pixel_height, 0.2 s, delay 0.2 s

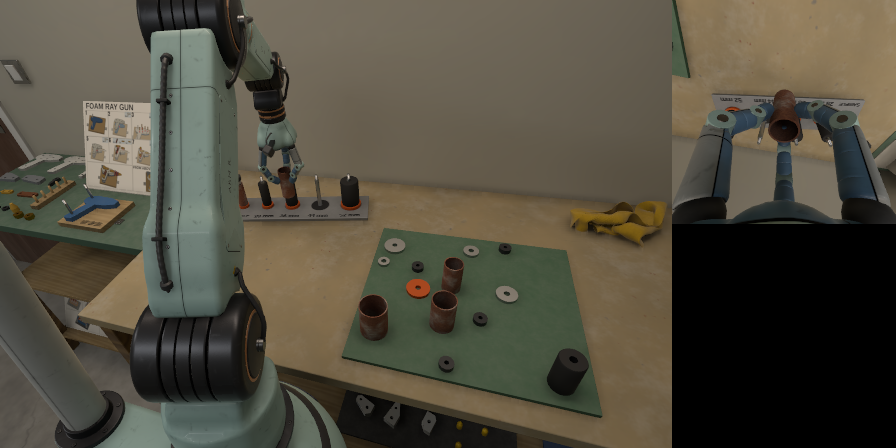R -170 478 810, 1 100 0, -83 1 55, 26, tips 0 -21 146, 19 11 146, -17 10 146. Base. Camera 664, -6 62 78, 100 9 0

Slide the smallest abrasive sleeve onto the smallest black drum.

R264159190501496501485t500516493i480487489m519490490 B500500500
